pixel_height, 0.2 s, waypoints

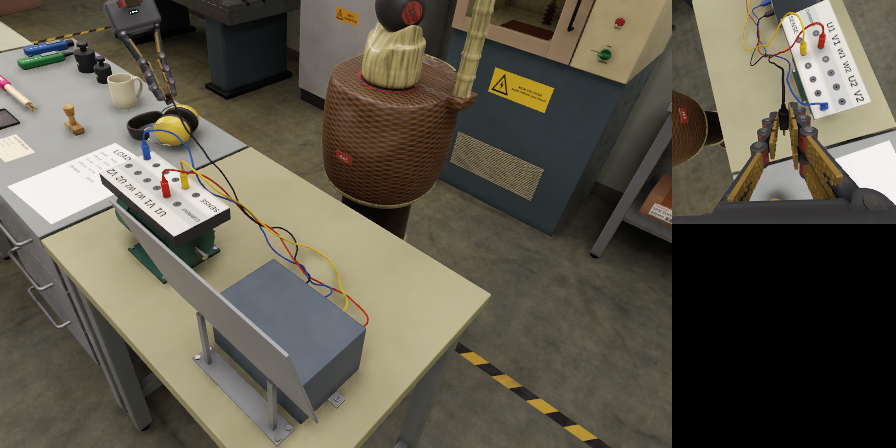R -324 454 936, 35 88 -30, -83 15 -53, 13. Camera 757, 5 65 76, 100 -7 0

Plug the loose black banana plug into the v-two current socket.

R132084322461497485487
